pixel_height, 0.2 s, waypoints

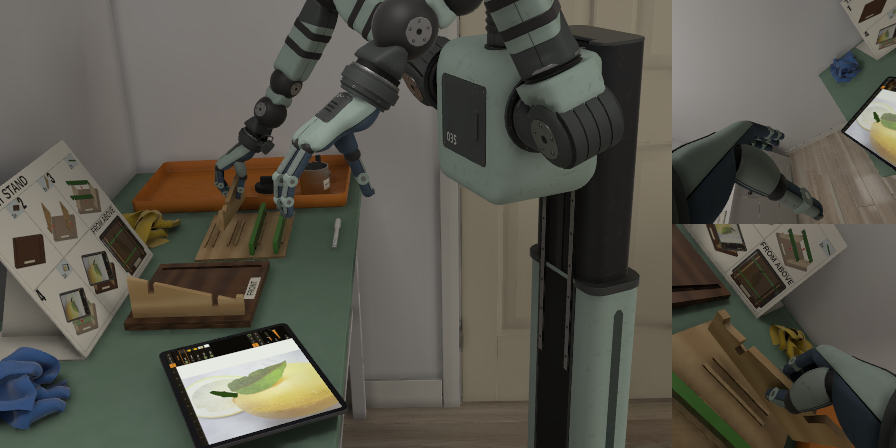R -263 593 1705, 0 100 0, -100 0 2, 6, tips 14 29 105, 18 48 105, 3 47 105, -11 46 102. L -30 309 864, 0 100 0, 94 0 34, 81, tips 13 10 103, 18 -89 104, 3 -89 105, -11 -90 102. Base. Camera 688, -2 37 93, 100 6 0

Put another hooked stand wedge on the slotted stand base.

R232193095500500500494t499510497i500494498m500498499r500499500 L325195380500500500500 B500500500
